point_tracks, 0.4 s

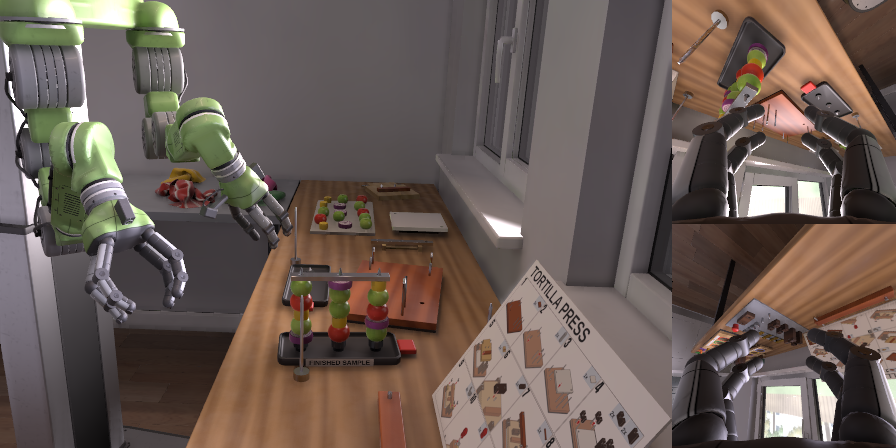R -257 106 790, 46 86 -23, 71 -19 68, 53, tips 18 -35 146, 18 34 146, -18 34 146, -18 -34 146. L -128 16 1116, 38 72 58, -65 -23 72, 44, tips 18 30 147, 18 -30 147, -18 -30 147, -18 30 147. Base. Camera 585, 2 -96 -29
0: (114.9, 224.9, 0.818)
1: (121.7, 308.0, 0.765)
2: (171.3, 292.8, 0.814)
3: (0.018, -0.035, 0.146)
4: (0.018, 0.034, 0.146)
5: (-0.018, 0.034, 0.146)
6: (-0.018, -0.034, 0.146)
10: (239.1, 184.2, 1.046)
11: (259.5, 227.5, 1.139)
12: (278.4, 235.4, 1.093)
13: (0.018, 0.030, 0.147)
14: (0.018, -0.030, 0.147)
15: (-0.018, -0.030, 0.147)
16: (-0.018, 0.030, 0.147)
base: (0.000, 0.000, 0.000)

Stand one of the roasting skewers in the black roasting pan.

0: (113.2, 228.0, 0.813)
1: (120.0, 311.9, 0.760)
2: (170.1, 296.2, 0.810)
4: (0.018, 0.035, 0.146)
5: (-0.018, 0.035, 0.146)
6: (-0.018, -0.035, 0.146)
10: (238.2, 185.7, 1.041)
11: (258.9, 228.8, 1.134)
12: (277.9, 236.9, 1.088)
base: (0.010, -0.077, 0.052)
